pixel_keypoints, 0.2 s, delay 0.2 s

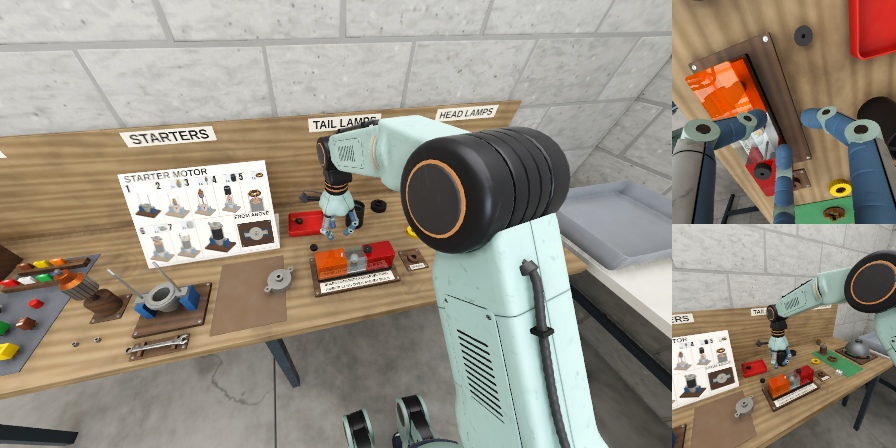R 2 20 677, 0 73 68, 60 -55 58, 38, tips 0 -27 147, 24 13 147, -24 14 147. Base. Camera 615, 0 -72 -69

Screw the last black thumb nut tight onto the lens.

R485454523488510520485494521t500500500i500500500m500500500 B500500500
